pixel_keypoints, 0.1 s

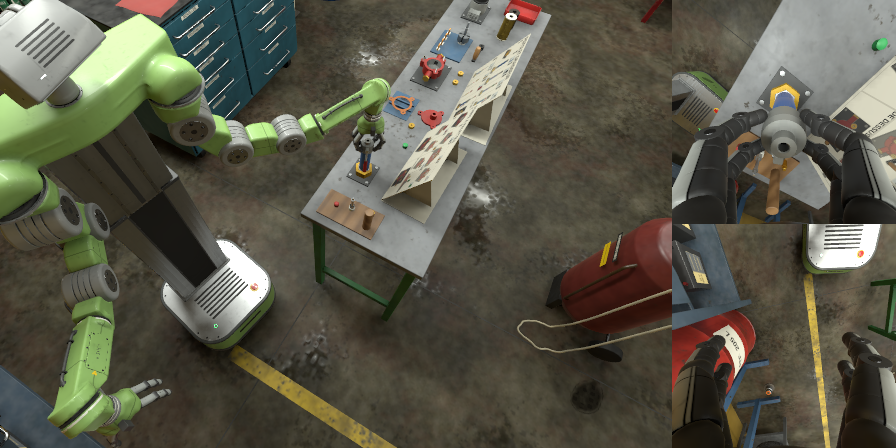R -489 465 921, -3 46 88, 65 -67 37, 126, tips 18 -74 147, 18 74 147, -18 74 147, -18 -74 147. L 117 -293 1388, -3 47 88, 99 -7 8, 35, tips 20 24 146, 18 -26 146, -18 -25 146, -18 25 146. Base. Camera 1261, 3 -47 -88

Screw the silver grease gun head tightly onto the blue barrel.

R279777500277817500327742500 L535343491539377492522378491t499506500i500495500m500495500r500505500 B500500500
